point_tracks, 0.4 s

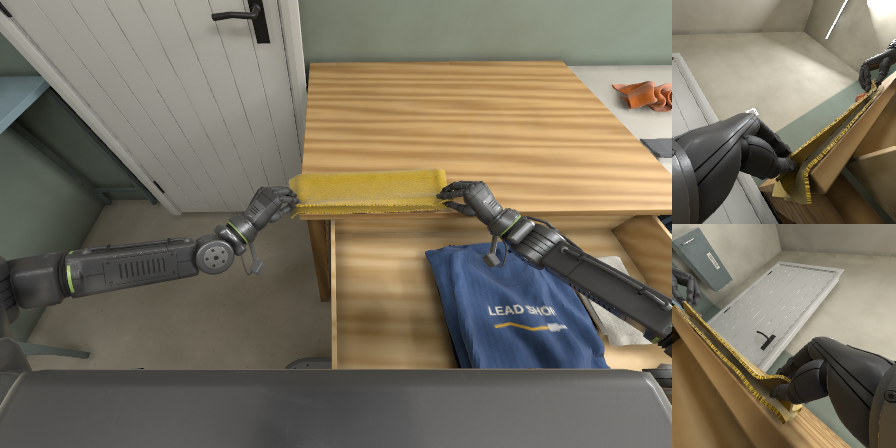R 247 -63 596, -55 -20 81, -38 -80 -46, 1, tips 13 29 106, 19 44 106, 2 42 107, -11 39 102, -24 40 92. L -94 -50 590, 55 -21 81, -38 80 46, 0, tips 12 -33 105, 17 -43 106, 4 -41 106, -11 -38 102, -23 -40 92. Base. Head 0 57. Camera 636, 0 -54 -84
0: (497.5, 203.1, 0.499)
1: (443.3, 199.5, 0.601)
2: (441.5, 191.9, 0.592)
3: (0.013, 0.029, 0.106)
4: (0.019, 0.044, 0.106)
5: (0.002, 0.042, 0.107)
6: (-0.011, 0.039, 0.102)
7: (-0.024, 0.040, 0.092)
10: (251.0, 209.9, 0.493)
11: (292.5, 204.8, 0.595)
12: (295.2, 197.4, 0.586)
13: (0.012, -0.033, 0.105)
14: (0.017, -0.043, 0.106)
15: (0.004, -0.041, 0.106)
16: (-0.011, -0.038, 0.102)
17: (-0.023, -0.040, 0.092)
base: (0.000, 0.000, 0.000)
head: (0.000, 1.001)

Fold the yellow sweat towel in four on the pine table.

0: (498.4, 201.8, 0.496)
1: (444.5, 201.8, 0.602)
2: (441.3, 187.3, 0.584)
3: (0.012, 0.023, 0.105)
4: (0.018, 0.057, 0.106)
5: (0.004, 0.057, 0.106)
6: (-0.011, 0.057, 0.103)
7: (-0.024, 0.057, 0.092)
10: (250.3, 208.8, 0.490)
11: (291.1, 206.6, 0.595)
12: (295.9, 193.6, 0.579)
13: (0.013, -0.025, 0.104)
14: (0.017, -0.056, 0.106)
15: (0.004, -0.053, 0.105)
16: (-0.011, -0.051, 0.102)
17: (-0.023, -0.055, 0.092)
